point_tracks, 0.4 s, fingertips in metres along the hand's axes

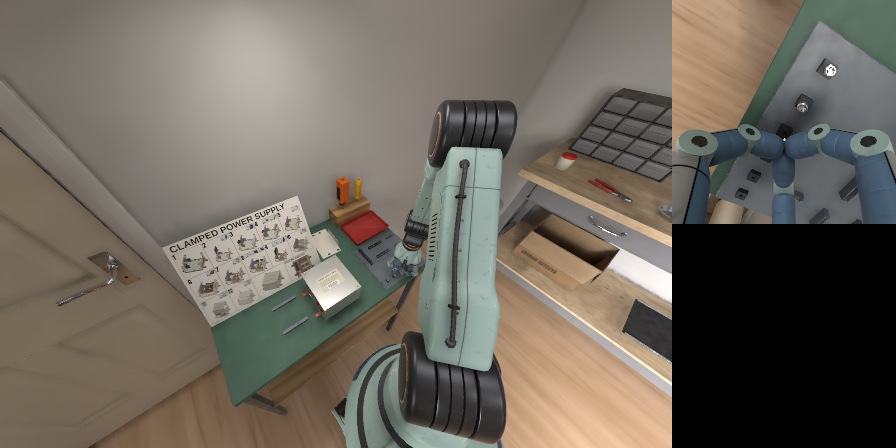R 250 172 854, 0 69 73, -57 -60 57, 3, tips 0 -10 132, 8 5 132, -8 4 132. Base. Camera 769, 0 -68 -73
0: (408.0, 249.0, 0.767)
1: (402.8, 270.2, 0.847)
2: (398.3, 265.9, 0.860)
3 thumb: (0.000, -0.010, 0.132)
4 index: (0.008, 0.005, 0.132)
5 middle: (-0.008, 0.004, 0.132)
base: (0.000, 0.000, 0.000)

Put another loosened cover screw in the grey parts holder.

0: (407.4, 250.0, 0.769)
1: (402.0, 270.7, 0.850)
2: (398.2, 267.0, 0.861)
3 thumb: (0.000, -0.008, 0.130)
4 index: (0.006, 0.003, 0.130)
5 middle: (-0.006, 0.003, 0.131)
